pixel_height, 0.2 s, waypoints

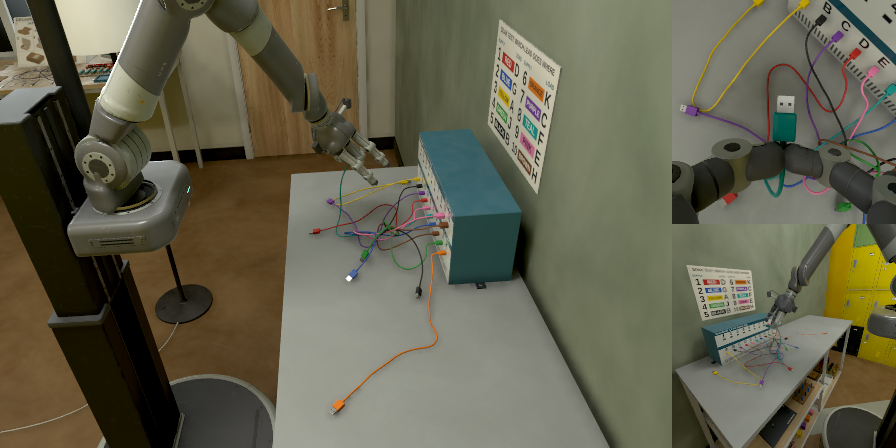R 7 666 1300, 39 85 36, 73 -4 -69, 0, tips 0 -11 159, 30 95 176, 0 8 162, -30 95 176. Base. Camera 893, -3 55 83, 100 5 0

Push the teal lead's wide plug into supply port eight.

R356162231501513497500t500516490i500500500m500475482r500500500 B500500500
